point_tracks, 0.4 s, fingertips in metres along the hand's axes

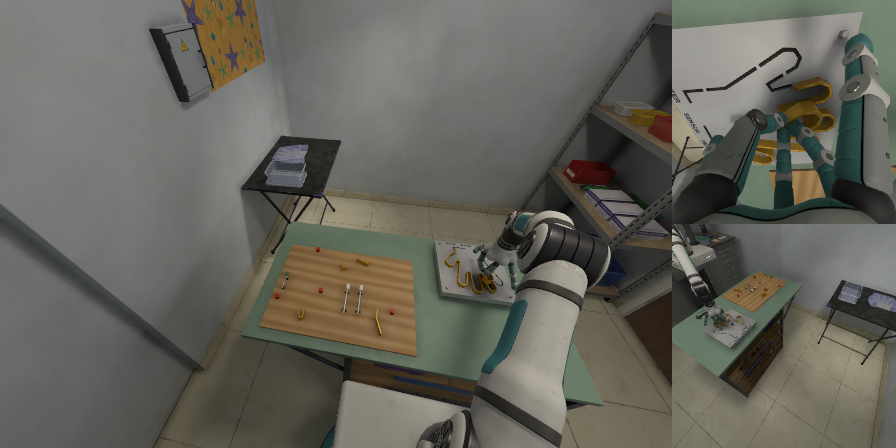R 587 178 952, -1 71 70, -93 26 -27, 1, tips 0 -6 145, 96 -31 142, 6 7 147, -6 8 147, -89 -29 145. Base. Head 11 44. Camera 1714, 0 -72 -70
0: (500.9, 249.0, 0.868)
1: (488.1, 268.0, 0.954)
2: (484.0, 269.6, 0.949)
3 thumb: (0.000, -0.006, 0.145)
4 index: (0.096, -0.031, 0.142)
5 middle: (0.006, 0.007, 0.147)
6 ring: (-0.006, 0.008, 0.147)
7 little: (-0.089, -0.029, 0.145)
base: (0.000, 0.000, 0.000)
head: (0.198, 0.771)

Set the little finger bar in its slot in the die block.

0: (516.4, 247.7, 0.873)
1: (503.3, 266.5, 0.960)
2: (497.8, 268.1, 0.955)
3 thumb: (0.000, 0.013, 0.131)
5 middle: (-0.006, -0.010, 0.133)
6 ring: (0.006, -0.006, 0.136)
